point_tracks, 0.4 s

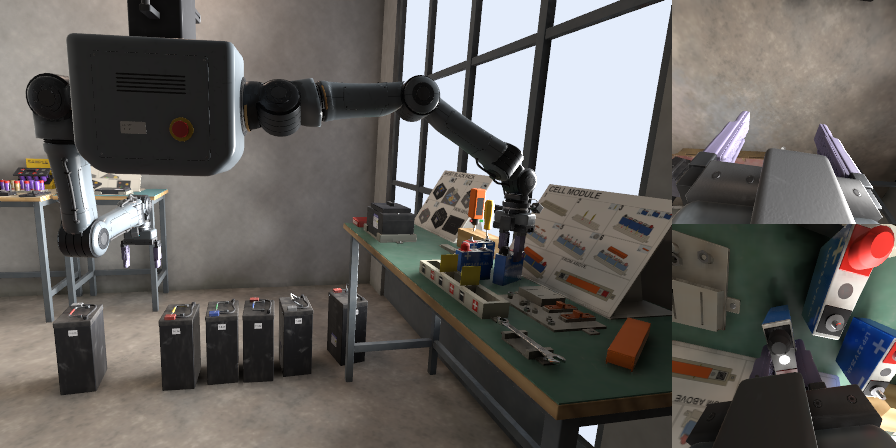R 486 88 1124, -4 98 18, -61 -17 77, 32. L -682 139 1415, -3 98 19, 100 2 7, 94. Base. Camera 1175, 3 -98 -19
0: (514.0, 212.1, 1.102)
1: (517.9, 256.7, 1.104)
2: (500.4, 252.5, 1.144)
10: (139.2, 229.2, 1.392)
11: (157.8, 262.8, 1.419)
12: (124.3, 262.4, 1.411)
base: (0.000, 0.000, 0.000)

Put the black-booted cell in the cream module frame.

0: (514.9, 205.6, 1.099)
1: (513.2, 249.0, 1.114)
2: (506.4, 247.5, 1.129)
10: (139.2, 229.2, 1.392)
11: (157.8, 262.9, 1.419)
12: (124.3, 262.4, 1.410)
